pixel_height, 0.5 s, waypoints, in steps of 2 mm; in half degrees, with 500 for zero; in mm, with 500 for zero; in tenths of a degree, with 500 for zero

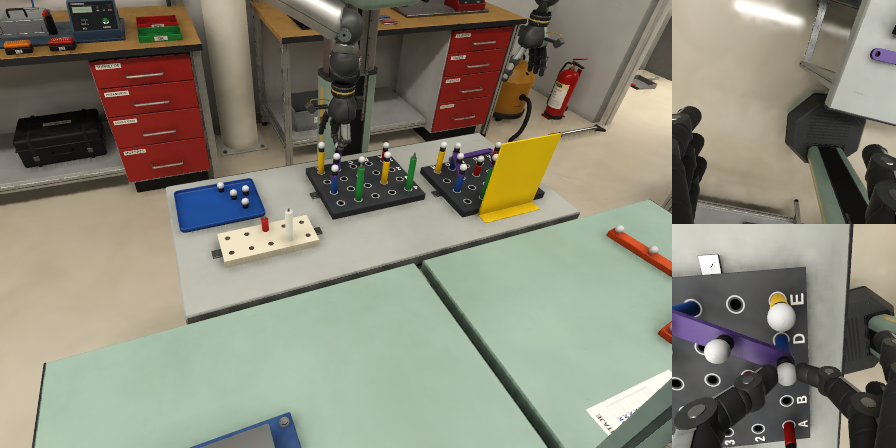R 32 583 1019, -2 100 6, -37 -6 93, 11, tips 0 -13 143, 23 79 145, 0 16 145, -23 77 145. L 620 487 1345, 0 100 0, -85 0 -52, 126, tips 0 76 145, 23 -74 147, 0 -74 147, -23 -74 147. Base. Camera 1540, 3 65 76, 100 -4 0

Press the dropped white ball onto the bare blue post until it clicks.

R338144476500500500489t500508496i500500500m500485493r500500500 L521072526 B500500500
